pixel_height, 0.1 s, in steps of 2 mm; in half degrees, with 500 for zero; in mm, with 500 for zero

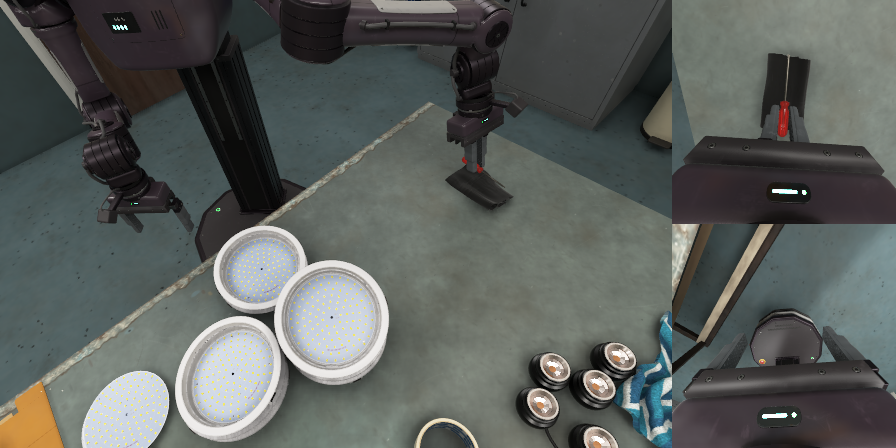R -448 628 503, 0 100 0, -100 0 5, 110. L 248 582 588, 15 96 -23, -82 0 -57, 14. Camera 1402, -7 79 61, 100 9 0

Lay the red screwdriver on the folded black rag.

R162225387500500500500 L474169400499501500486
